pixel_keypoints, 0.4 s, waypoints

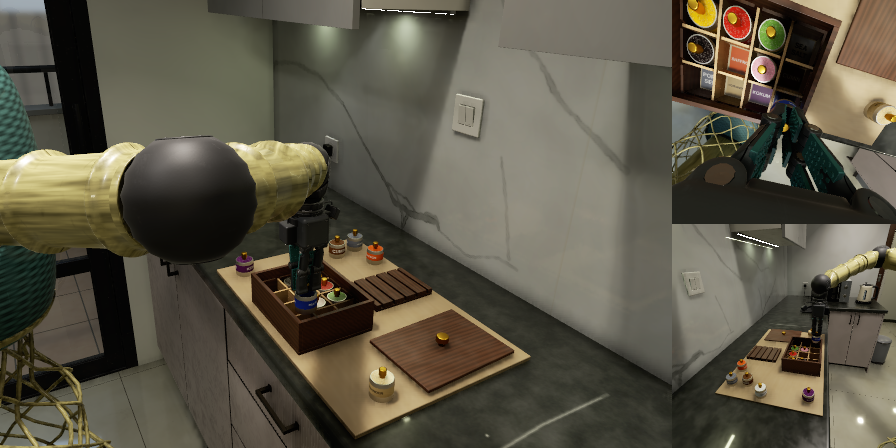R -58 111 1029, -3 92 39, 52 34 -78, 8. Base. Camera 656, 3 -92 -39

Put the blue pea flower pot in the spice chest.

R470535519467613515472621521 B500500500
